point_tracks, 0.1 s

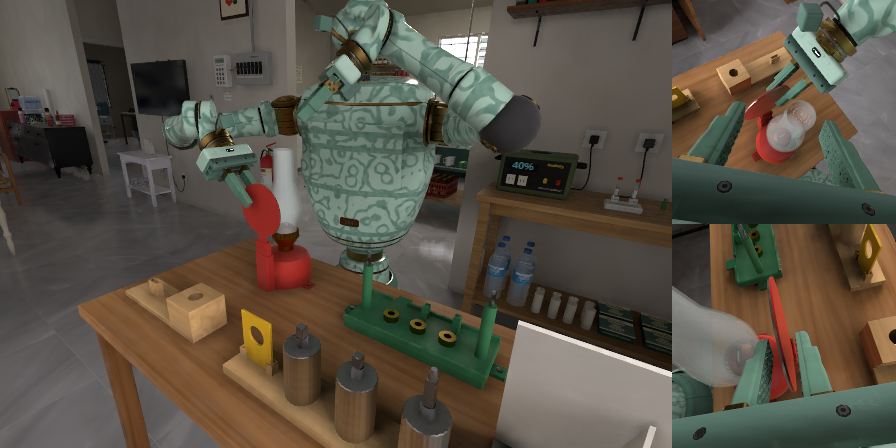R -171 -52 686, 56 82 -14, -59 27 -76, 22. L -64 -213 649, -71 70 12, -18 -34 92, 69. Base. Camera 1196, 2 -94 -35
0: (221.3, 151.6, 0.703)
1: (259.3, 195.5, 0.702)
2: (243.2, 200.0, 0.669)
10: (346.1, 65.9, 0.634)
11: (300.1, 111.9, 0.690)
12: (304.1, 113.5, 0.608)
base: (0.000, 0.000, 0.000)

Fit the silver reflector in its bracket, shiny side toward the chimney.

0: (218.7, 146.7, 0.703)
1: (256.7, 190.6, 0.702)
2: (240.4, 194.8, 0.670)
10: (346.1, 66.0, 0.634)
11: (300.1, 111.9, 0.690)
12: (304.1, 113.6, 0.607)
